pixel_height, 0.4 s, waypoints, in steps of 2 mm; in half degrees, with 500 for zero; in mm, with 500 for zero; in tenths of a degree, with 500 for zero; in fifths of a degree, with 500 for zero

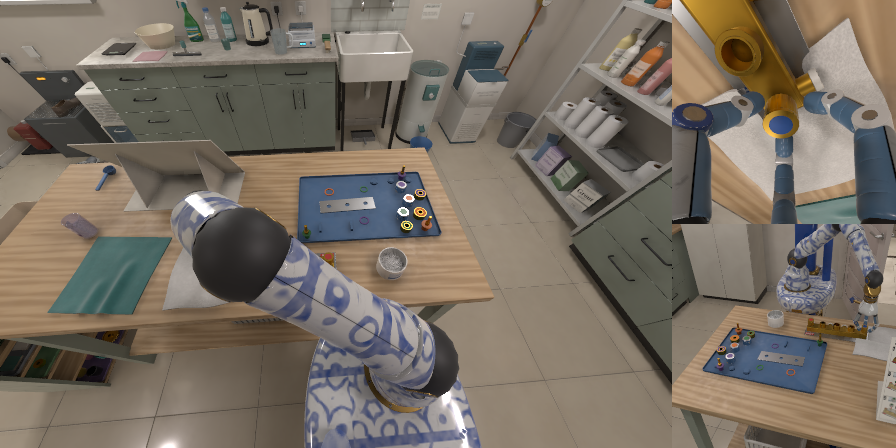R -285 643 325, 0 100 0, -83 0 -56, 40, tips 0 -28 147, 24 14 147, -24 14 147. Base. Head -4 54. Camera 1587, 0 81 59, 100 0 0

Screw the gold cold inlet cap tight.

R239262471500457500499i500500500m500499499 B500500500
